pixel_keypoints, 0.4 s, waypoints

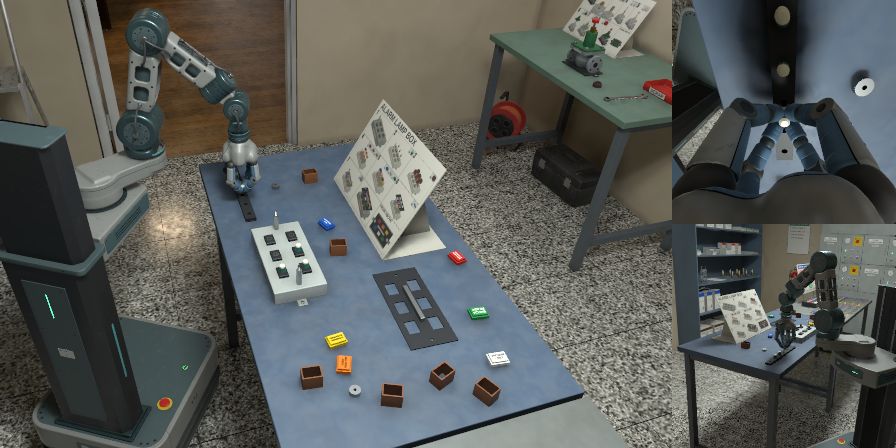R -282 -116 1796, -4 80 60, 89 30 -34, 10, tips 0 -14 157, 14 0 158, 0 15 158, -15 0 157. Base. Camera 1045, 3 -80 -60

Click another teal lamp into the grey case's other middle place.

R409380448409434450414437451t500514492i478500487m500478487r518500489 B500500500
